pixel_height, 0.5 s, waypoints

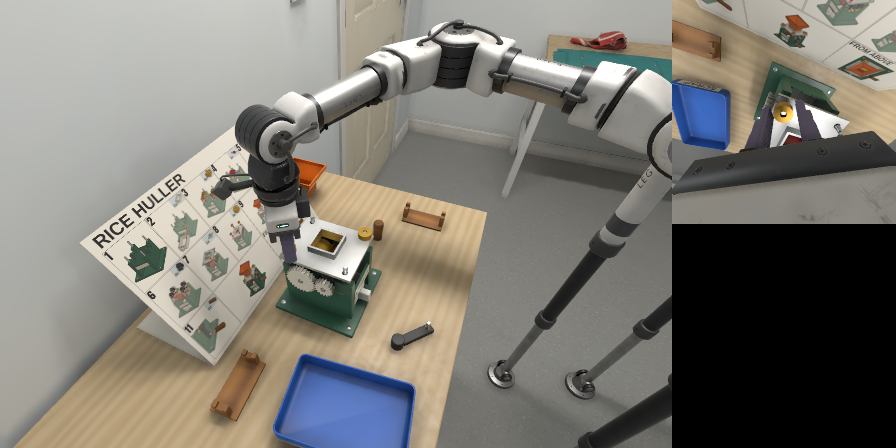R -95 458 417, 2 100 0, -19 0 98, 32. Base. Camera 614, -2 69 72, 100 2 0

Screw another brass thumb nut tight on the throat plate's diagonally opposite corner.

R288246157500495500468 B500500500
